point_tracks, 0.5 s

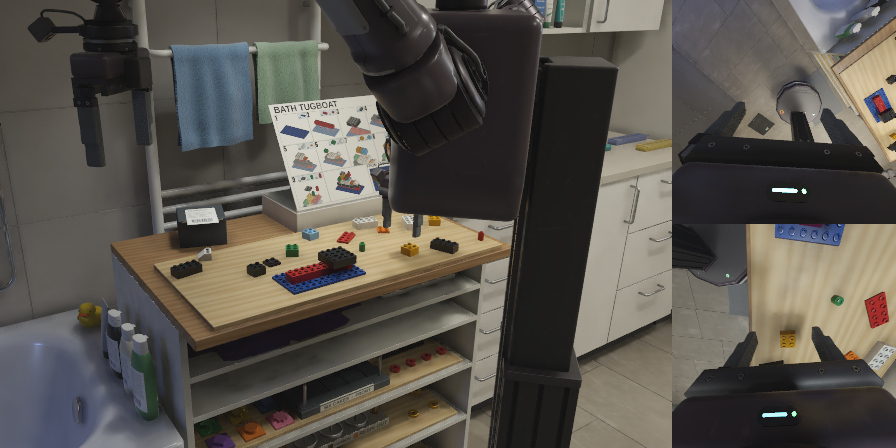R 156 7 1493, -1 94 34, -72 -25 65, 78. L -280 -102 821, -1 94 35, 21 -34 92, 110. Base. Camera 618, 1 -94 -35
0: (403.2, 177.5, 1.451)
1: (417.2, 231.5, 1.460)
2: (384.7, 221.0, 1.525)
10: (110.2, 50.0, 0.779)
11: (144.7, 134.6, 0.880)
12: (92.4, 156.8, 0.761)
base: (0.000, 0.000, 0.000)

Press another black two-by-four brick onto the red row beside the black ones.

0: (442.8, 178.7, 1.508)
1: (457.1, 230.1, 1.521)
2: (421.8, 221.1, 1.577)
10: (110.5, 50.0, 0.779)
11: (145.0, 134.6, 0.880)
12: (92.6, 156.8, 0.761)
